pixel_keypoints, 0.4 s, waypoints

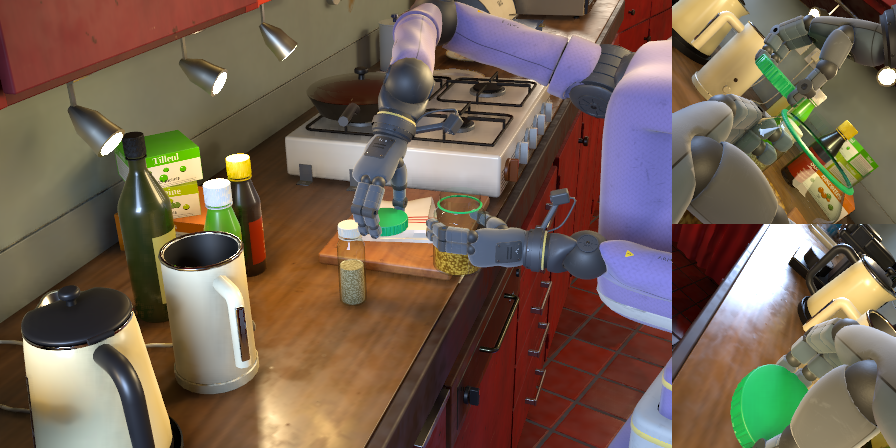R 71 -9 1175, 6 91 41, -61 36 -71, 59, tips 18 4 106, 26 78 107, 7 78 107. L 185 -1 1252, -57 -33 75, 82 -28 50, 71, tips 17 6 105, 26 -81 108, 7 -81 108. Camera 666, -5 -91 -42

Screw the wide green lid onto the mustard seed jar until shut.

R552353497554458498553485496t502540492i500470493m500484498 L673538500635487497599508503t500479502i500532494m500518499
